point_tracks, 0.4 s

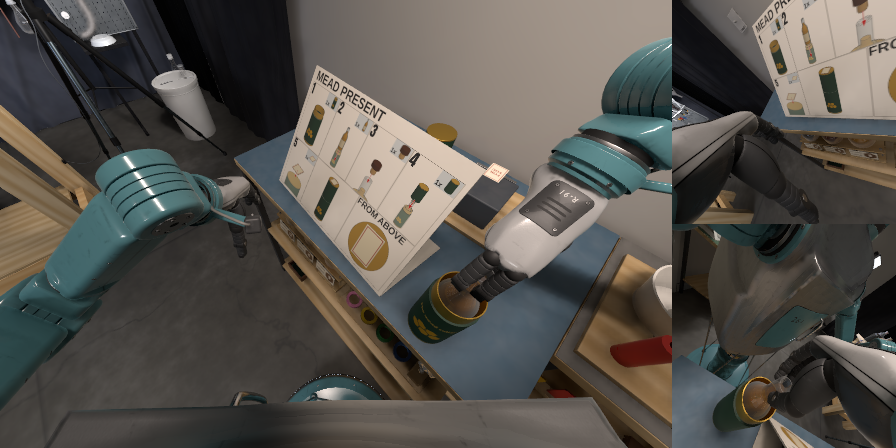R 180 68 297, 0 58 81, -83 45 -32, 18, tips 15 30 124, 22 62 125, 3 64 125. L -166 -1 460, 0 58 81, 2 81 -58, 96, tips 15 12 123, 21 -106 124, 4 -106 125. Base. Camera 498, 0 -58 -81
0: (556.1, 220.5, 0.199)
1: (492.8, 270.6, 0.303)
2: (472.9, 286.8, 0.290)
3: (0.015, 0.030, 0.124)
4: (0.022, 0.062, 0.125)
5: (0.003, 0.064, 0.125)
10: (223.3, 175.8, 0.362)
11: (240.8, 249.7, 0.426)
12: (252.5, 199.4, 0.494)
13: (0.015, 0.012, 0.123)
14: (0.021, -0.106, 0.124)
15: (0.004, -0.106, 0.125)
base: (0.000, 0.000, 0.000)

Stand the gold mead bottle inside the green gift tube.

0: (553.7, 222.8, 0.201)
1: (487.9, 274.6, 0.302)
2: (475.8, 284.5, 0.295)
3: (0.015, 0.036, 0.122)
4: (0.021, 0.059, 0.124)
5: (0.004, 0.061, 0.124)
10: (223.2, 175.9, 0.362)
11: (240.7, 249.8, 0.426)
12: (252.4, 199.5, 0.493)
